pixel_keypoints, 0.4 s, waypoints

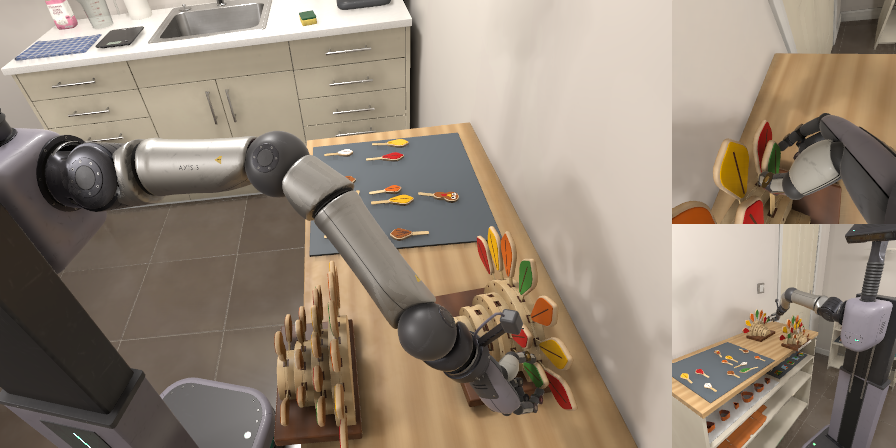R 276 213 627, 80 -5 59, 17 97 -16, 20, tips 13 16 104, 13 61 105, 6 37 56, -9 35 49. Base. Camera 712, -11 -74 -67

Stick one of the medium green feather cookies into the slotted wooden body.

R642761503692711501697740505t501505500i500496499m500500499r500500501 B500500500
